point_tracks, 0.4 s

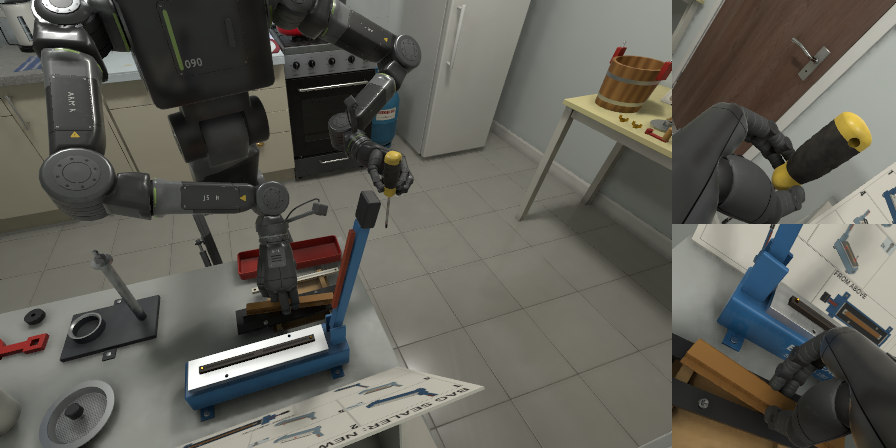R -99 163 724, 2 76 65, 18 64 -75, 14, tips 15 33 125, 23 60 125, 6 63 126, -10 43 56, -22 42 51. L 114 -78 709, -4 81 -58, -100 -2 4, 20, tips 16 -29 124, 24 -63 125, 7 -65 125, -10 -43 56, -22 -42 51. Base. Camera 659, -1 -74 -68
0: (282.7, 260.4, 0.646)
1: (288.6, 292.5, 0.736)
2: (289.8, 305.2, 0.711)
3: (0.015, 0.033, 0.125)
4: (0.023, 0.060, 0.125)
5: (0.006, 0.063, 0.126)
6: (-0.010, 0.043, 0.056)
7: (-0.022, 0.042, 0.051)
10: (386.3, 147.4, 0.779)
11: (379.5, 185.9, 0.710)
12: (398.7, 186.2, 0.708)
13: (0.016, -0.029, 0.124)
14: (0.024, -0.063, 0.125)
15: (0.007, -0.065, 0.125)
16: (-0.010, -0.043, 0.056)
17: (-0.022, -0.042, 0.051)
base: (0.000, 0.000, 0.000)

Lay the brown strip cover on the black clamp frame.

0: (282.7, 263.7, 0.658)
1: (289.0, 298.4, 0.742)
2: (289.8, 305.8, 0.726)
3: (0.017, 0.045, 0.121)
4: (0.023, 0.055, 0.123)
5: (0.006, 0.054, 0.123)
10: (386.4, 147.3, 0.779)
11: (383.1, 185.9, 0.709)
12: (395.4, 186.1, 0.709)
13: (0.018, -0.046, 0.119)
14: (0.023, -0.056, 0.123)
15: (0.006, -0.058, 0.123)
17: (-0.021, -0.042, 0.051)
